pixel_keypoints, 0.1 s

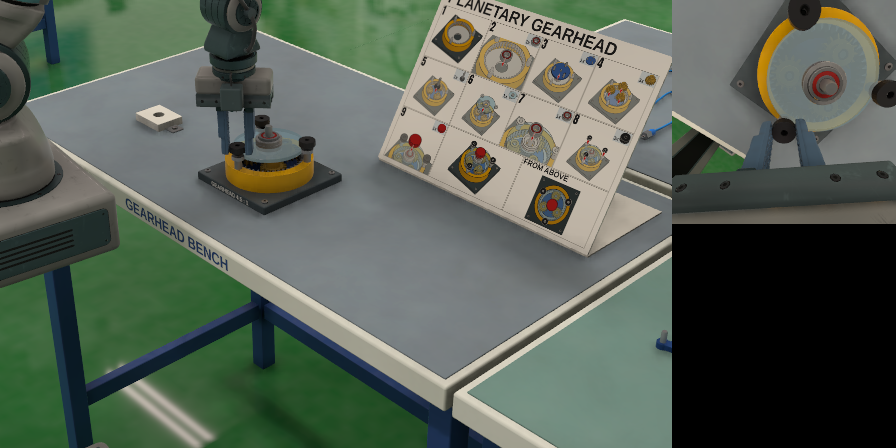R -151 -120 1715, 0 86 51, 100 3 -4, 25. Base. Camera 843, 1 -86 -50

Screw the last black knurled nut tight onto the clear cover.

R398273500396379502407384498 B500500500
